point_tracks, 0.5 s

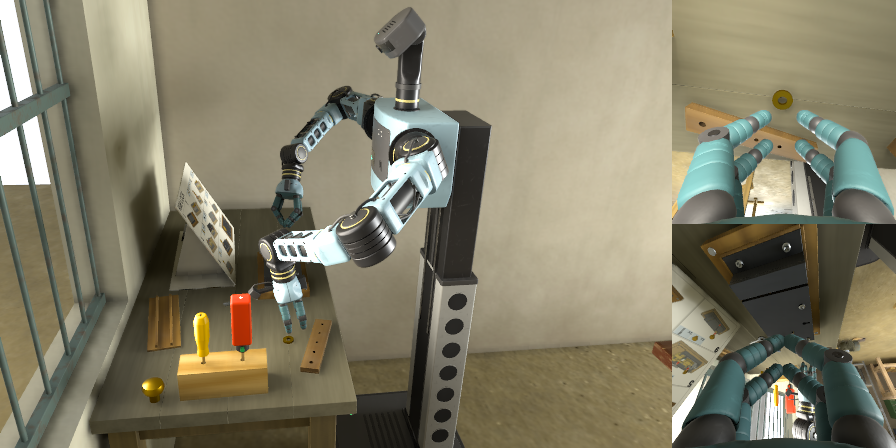R -155 -5 1667, -10 98 -19, 99 8 -12, 0, tips 18 -6 131, 19 7 130, -19 5 130, -19 -8 130. L -105 247 1361, 14 89 44, -26 -40 88, 25, tips 19 21 131, 19 -21 131, -19 -20 131, -19 21 131. Base. Camera 830, 2 -92 -40
0: (289.4, 184.0, 1.690)
1: (281.8, 221.1, 1.669)
2: (288.1, 221.6, 1.666)
3: (0.018, -0.006, 0.131)
4: (0.019, 0.007, 0.130)
5: (-0.019, 0.005, 0.130)
6: (-0.019, -0.008, 0.130)
10: (284.4, 280.8, 1.308)
11: (291.6, 315.7, 1.381)
12: (295.0, 325.7, 1.341)
13: (0.019, 0.021, 0.131)
14: (0.019, -0.021, 0.131)
15: (-0.019, -0.020, 0.131)
16: (-0.019, 0.021, 0.131)
base: (0.000, 0.000, 0.000)

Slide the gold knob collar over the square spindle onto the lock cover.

3: (0.018, -0.004, 0.130)
4: (0.019, 0.004, 0.129)
5: (-0.019, 0.001, 0.129)
6: (-0.019, -0.005, 0.129)
10: (284.2, 292.8, 1.320)
11: (291.2, 326.9, 1.393)
12: (294.7, 337.1, 1.353)
13: (0.019, 0.020, 0.131)
16: (-0.019, 0.020, 0.131)
